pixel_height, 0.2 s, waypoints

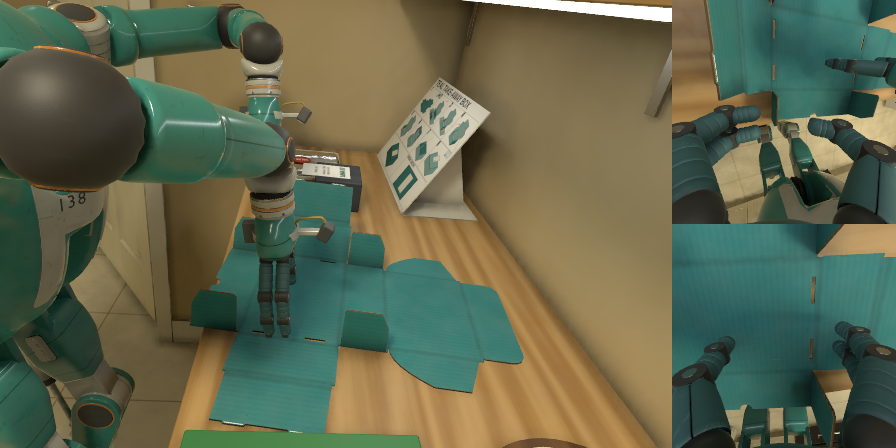R -30 427 558, 16 99 -3, -6 -2 -100, 112, tips 0 -65 146, 12 64 147, -12 64 147. L -88 323 759, 12 95 -28, -8 -27 -96, 46, tips 0 32 129, 12 -31 130, -12 -31 130. Base. Camera 466, 5 46 89, 99 -11 0

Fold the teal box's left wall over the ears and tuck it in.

R293291040497500497505t500498500i500502500m500502500 L242192126494500495501t500500500i500500500m500500501 B500500500
